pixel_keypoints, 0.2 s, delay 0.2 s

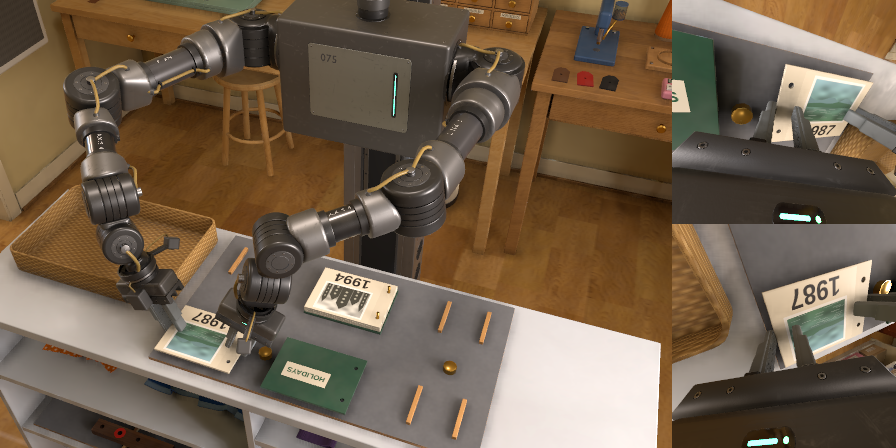R -311 190 1333, 33 79 52, 87 -4 -49, 24. L -181 224 1296, -32 63 71, -88 -47 3, 23. Base. Camera 1053, -1 -75 -66

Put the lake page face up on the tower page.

R322546482344618482359618484 L432593483406640484425654484
